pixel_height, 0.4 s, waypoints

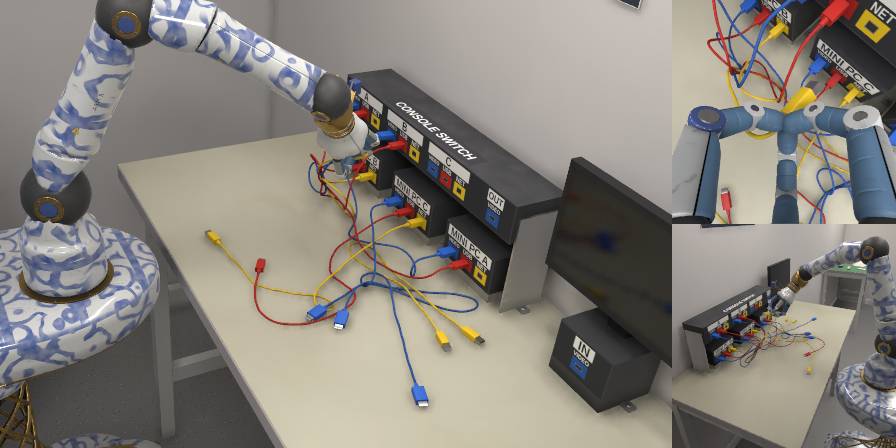R 77 714 1367, 21 74 64, 71 33 -62, 0, tips 0 -8 133, 6 3 129, -6 7 134. Base. Camera 909, 4 53 84, 100 -7 0

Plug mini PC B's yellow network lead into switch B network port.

R356154195557507526499t500511492i492495494m513489488 B500500500
